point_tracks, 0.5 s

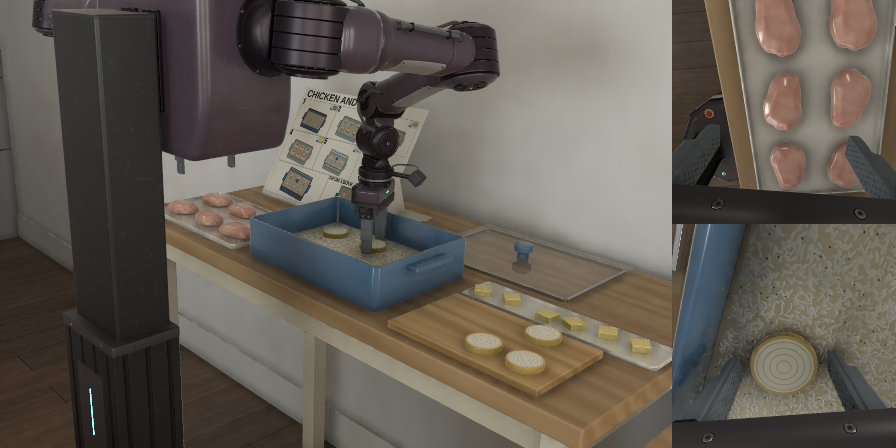R 75 34 1548, -2 95 32, -37 29 -88, 74. L -288 -132 1713, -2 95 32, 84 -16 52, 110. Base. Camera 560, 2 -95 -31
0: (374.8, 182.6, 1.509)
1: (379.8, 233.1, 1.589)
2: (364.7, 247.6, 1.506)
10: (203.6, 110.2, 1.675)
11: (232.1, 160.5, 1.747)
12: (178.0, 167.4, 1.679)
base: (0.000, 0.000, 0.000)

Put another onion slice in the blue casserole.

0: (374.8, 183.1, 1.508)
1: (379.8, 233.6, 1.588)
2: (364.7, 248.1, 1.505)
10: (203.6, 110.2, 1.675)
11: (232.1, 160.5, 1.747)
12: (178.1, 167.4, 1.679)
